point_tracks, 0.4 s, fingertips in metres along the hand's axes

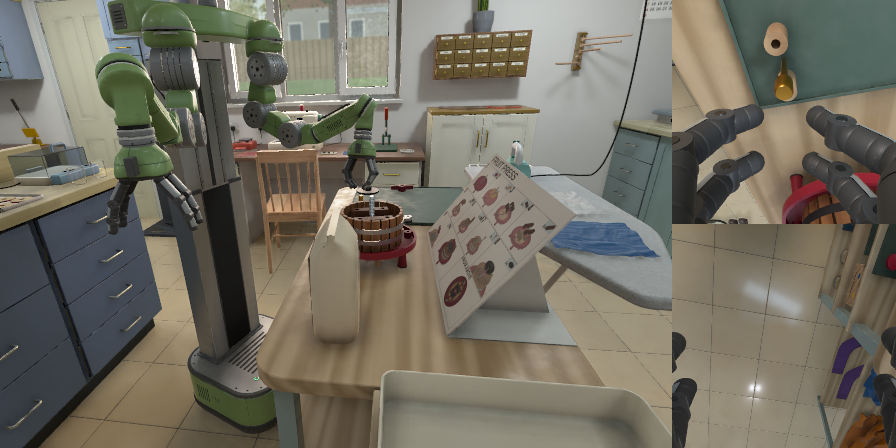R -347 -3 710, 3 93 37, 100 -5 3, 126, tips 18 -74 147, 18 74 147, -18 74 147, -18 -74 147. L 79 -132 1245, -6 99 13, 93 11 -36, 28, tips 19 22 147, 18 -22 147, -18 -22 146, -18 22 147. Base. Camera 462, -3 -93 -37
0: (141.7, 159.8, 0.666)
1: (117.1, 223.3, 0.708)
2: (193.9, 219.7, 0.713)
3 thumb: (0.018, -0.074, 0.147)
4 index: (0.018, 0.074, 0.147)
5 middle: (-0.018, 0.074, 0.147)
6 ring: (-0.018, -0.074, 0.147)
10: (361.0, 148.0, 1.228)
11: (365.2, 184.5, 1.236)
12: (351.8, 183.6, 1.253)
13 thumb: (0.019, 0.022, 0.147)
14 index: (0.018, -0.022, 0.147)
15 middle: (-0.018, -0.022, 0.146)
16 ring: (-0.018, 0.022, 0.147)
base: (0.000, 0.000, 0.000)

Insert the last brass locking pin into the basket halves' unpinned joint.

0: (141.7, 159.7, 0.666)
1: (117.1, 223.3, 0.708)
2: (193.9, 219.6, 0.713)
10: (361.0, 158.1, 1.241)
11: (365.1, 194.2, 1.248)
12: (351.9, 193.1, 1.265)
